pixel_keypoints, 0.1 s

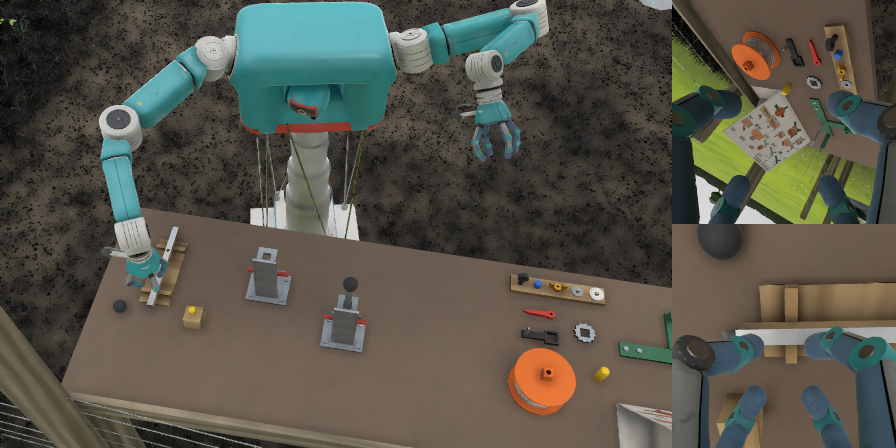R -478 142 1737, -5 56 83, 81 -46 36, 39, tips 0 -26 123, 26 0 123, 0 26 123, -26 0 123. L 402 -177 1676, 21 95 22, -27 -16 95, 74, tips 0 44 123, 43 0 123, 0 -43 123, -43 0 123. Base. Camera 2458, 5 -56 -83

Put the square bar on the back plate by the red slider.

R306548505304594504327574505t500500500i500500500m500500500r500500500 L652321500650390502671394498t500500500i500500500m500500500r500500500 B500500500
